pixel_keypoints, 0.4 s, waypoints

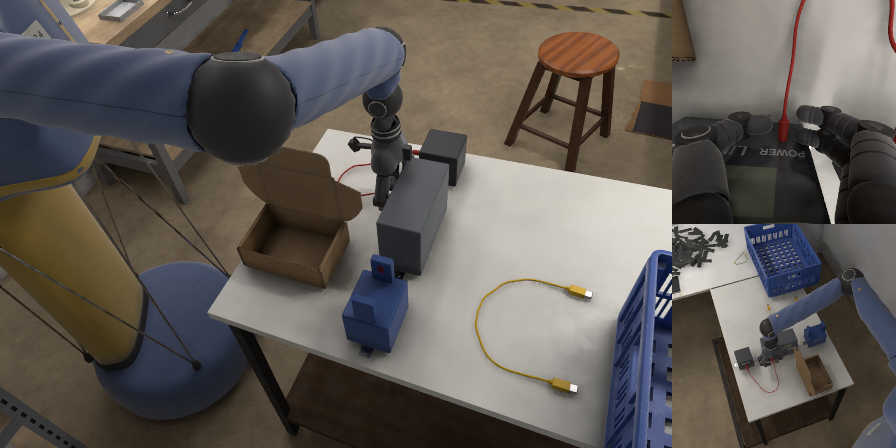R 130 -63 1174, 16 66 73, 39 -72 57, 26, tips 0 -25 158, 15 23 160, -15 25 160. Base. Camera 894, -12 -65 -75

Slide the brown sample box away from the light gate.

R540353427546433430554405435t500495500i500505500m500504500 B500500500
